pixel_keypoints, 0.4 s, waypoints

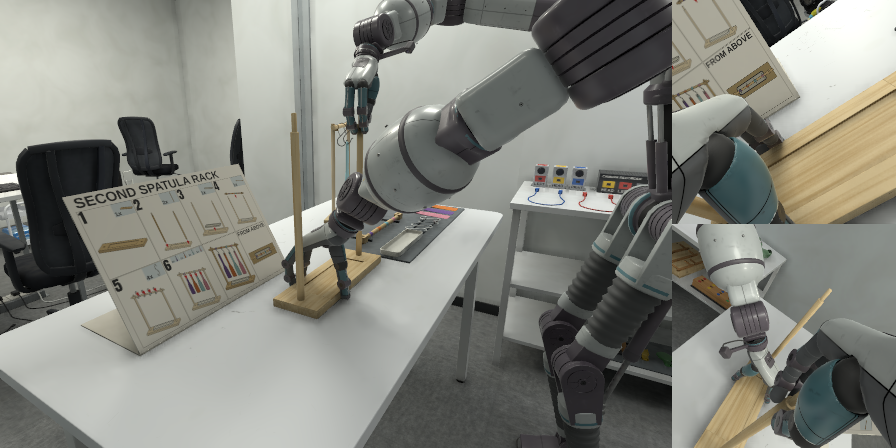R 65 -242 953, 1 95 30, -46 27 -85, 10, tips 20 45 153, 34 71 153, 9 79 155. L -38 138 886, 0 95 31, 87 15 -46, 108, tips 22 7 153, 30 -123 156, 6 -119 154. Base. Camera 420, -1 -95 -30

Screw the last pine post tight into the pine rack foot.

R524274500522352511526353489t501489500i500512501m501503500 L481518502504600504463585497t499481503i500504501m500507501 B500500500
